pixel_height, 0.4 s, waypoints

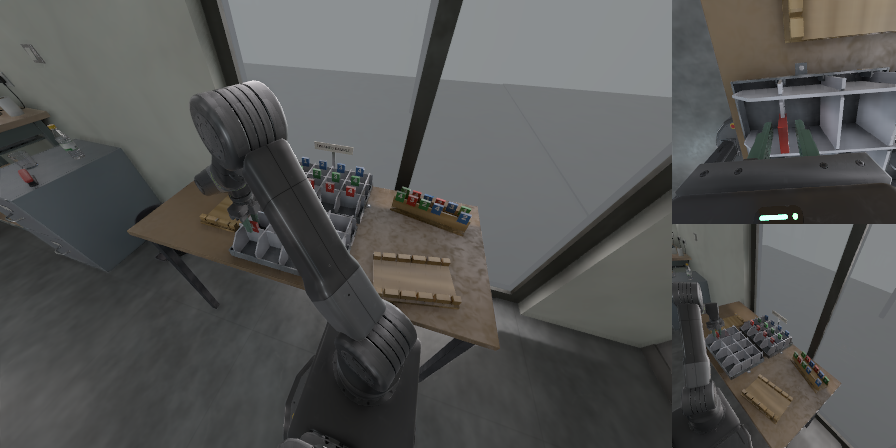R -302 590 562, 0 100 0, 32 0 95, 32. Base. Head 19 46. Camera 690, 0 72 69, 100 0 0

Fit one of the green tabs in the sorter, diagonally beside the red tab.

R249216140500500500500 B500500500 E500500
